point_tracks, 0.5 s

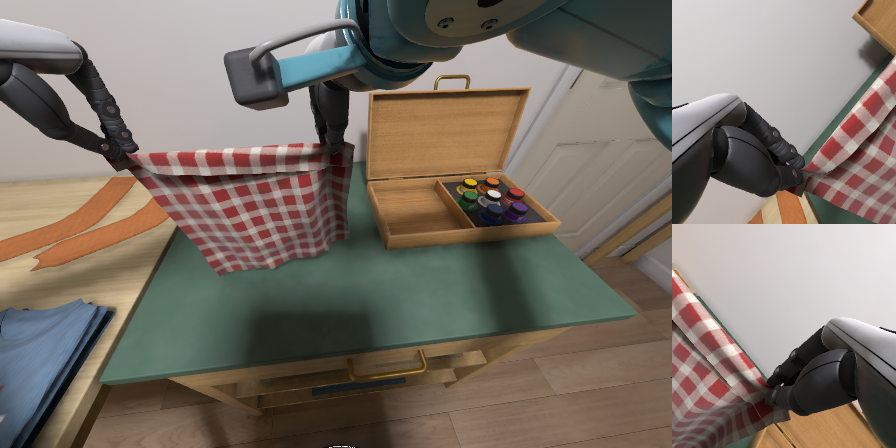R -6 -106 279, -4 44 90, -32 -86 40, 0, tips 15 40 125, 21 52 126, 4 51 125. L -243 -91 250, -4 43 90, -10 90 -43, 0, tips 14 -37 125, 23 -47 125, 5 -48 125. Base. Head -7 45. Camera 396, 0 -71 -70
0: (332.3, 15.4, 0.171)
1: (332.3, 143.4, 0.275)
2: (327.4, 132.1, 0.283)
3: (0.015, 0.040, 0.125)
4: (0.021, 0.052, 0.126)
5: (0.004, 0.051, 0.125)
10: (-41.5, -2.3, 0.142)
11: (112.4, 148.0, 0.246)
12: (121.7, 134.8, 0.254)
13: (0.014, -0.037, 0.125)
14: (0.023, -0.047, 0.125)
15: (0.005, -0.048, 0.125)
base: (0.000, 0.000, 0.000)
head: (-0.122, 0.781)

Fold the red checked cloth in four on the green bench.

0: (332.5, 15.4, 0.171)
1: (332.5, 143.5, 0.275)
2: (327.4, 131.9, 0.283)
3: (0.017, 0.057, 0.119)
4: (0.020, 0.040, 0.121)
5: (0.005, 0.046, 0.123)
10: (-42.3, -2.4, 0.142)
11: (112.1, 148.0, 0.246)
12: (121.3, 134.7, 0.254)
13: (0.017, -0.053, 0.119)
14: (0.020, -0.038, 0.121)
15: (0.005, -0.044, 0.123)
head: (-0.119, 0.780)
